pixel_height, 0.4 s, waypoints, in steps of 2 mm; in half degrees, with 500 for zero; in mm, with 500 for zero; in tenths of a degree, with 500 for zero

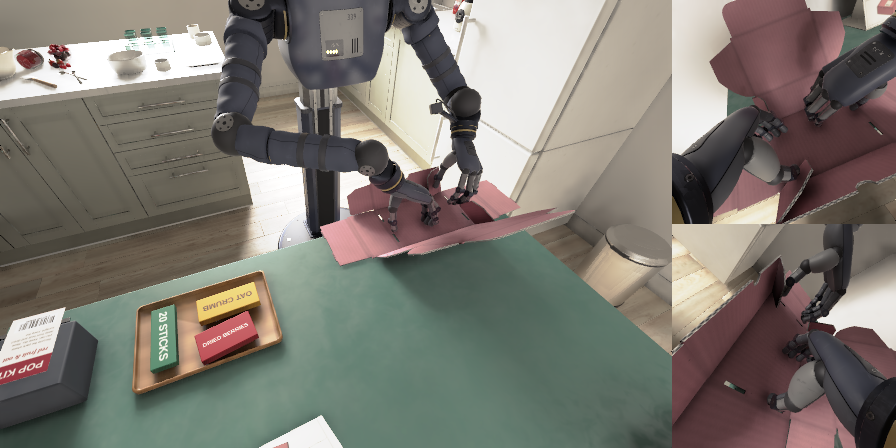R 180 542 564, 10 98 -20, 94 -2 35, 69, tips 13 5 123, 19 90 125, 4 89 125, -12 90 121, -28 91 108. L 279 510 645, -35 93 -14, -36 0 93, 56, tips 14 -12 124, 21 -82 125, 4 -83 125, -12 -83 122, -28 -86 109. Base. Camera 1419, 0 70 72, 100 0 0

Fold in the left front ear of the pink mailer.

R406226430500500502499t502500500i502499500m500499500r500500500l500501500 L446175479486498491501t502500500i500500500m500500500r500500500 B500500500
